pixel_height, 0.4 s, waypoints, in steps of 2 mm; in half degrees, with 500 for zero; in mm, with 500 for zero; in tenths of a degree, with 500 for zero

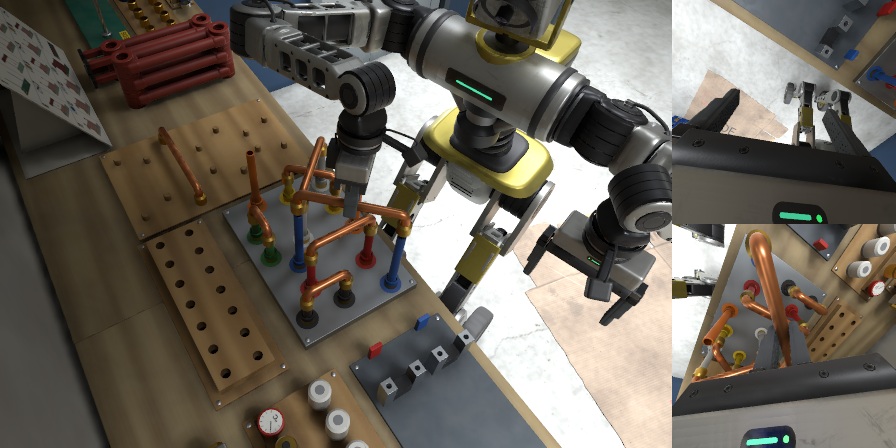R 49 649 515, -4 98 -17, -22 -17 -96, 15. L 357 639 361, 0 100 0, -75 0 66, 110. Base. Camera 1682, 3 81 59, 100 -4 0

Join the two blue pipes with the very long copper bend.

R349210509500500500486 L568289522 B500500500
